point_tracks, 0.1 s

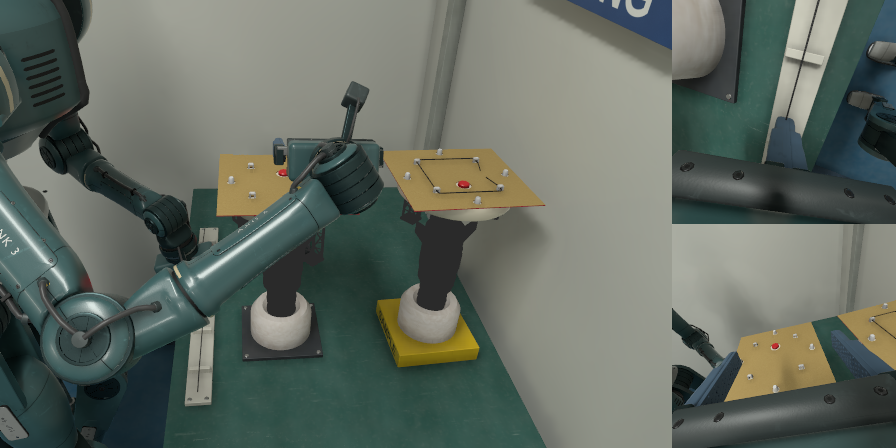R -20 -109 825, -16 -29 94, 99 -1 16, 110. L -267 154 1181, 20 81 55, -97 25 0, 0. Base. Camera 1505, 7 -84 -54
0: (334.2, 162.4, 0.712)
1: (274.6, 145.4, 0.814)
2: (366.0, 146.4, 0.835)
10: (181.7, 252.9, 1.114)
11: (197.7, 300.4, 1.181)
12: (207.3, 298.0, 1.181)
base: (0.000, 0.000, 0.000)

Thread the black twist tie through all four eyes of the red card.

10: (181.1, 245.9, 1.106)
11: (197.2, 294.3, 1.172)
12: (206.9, 291.8, 1.172)
